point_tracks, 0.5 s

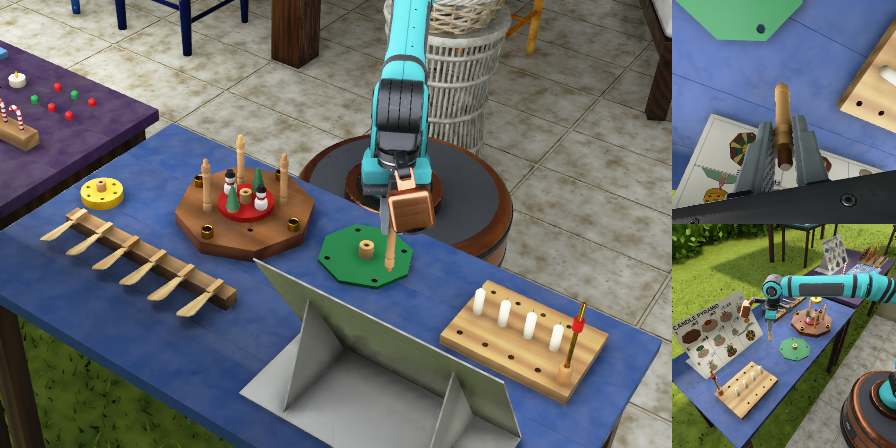R 97 3 1685, -3 86 52, 100 -1 7, 16. Camera 1230, 5 -78 -62
0: (395.7, 162.6, 1.623)
1: (381.2, 225.1, 1.683)
2: (402.0, 224.9, 1.686)

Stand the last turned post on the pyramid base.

0: (314.1, 130.1, 1.690)
1: (307.1, 191.1, 1.752)
2: (318.4, 191.1, 1.753)
